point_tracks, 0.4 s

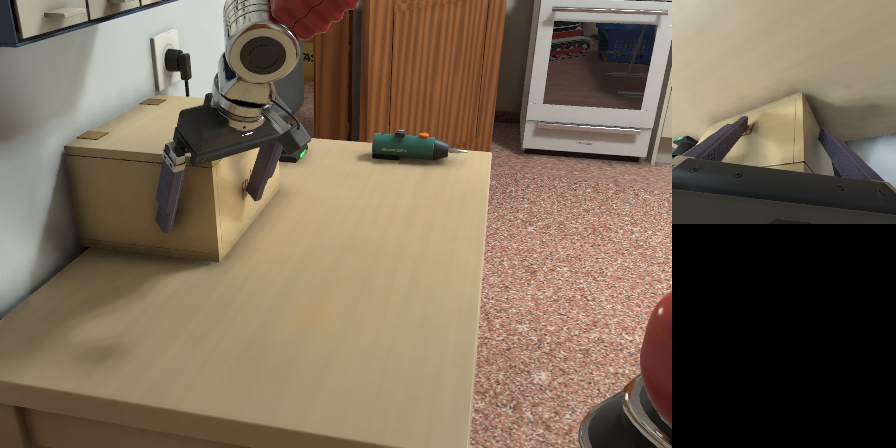R -163 -26 892, -31 62 72, -74 31 -59, 128. Camera 421, 0 -90 -43
0: (229.5, 138.1, 0.805)
1: (256.7, 187.5, 0.935)
2: (160.6, 220.4, 0.848)

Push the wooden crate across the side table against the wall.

0: (257.4, 135.2, 0.775)
1: (280.4, 185.7, 0.905)
2: (183.4, 219.5, 0.817)
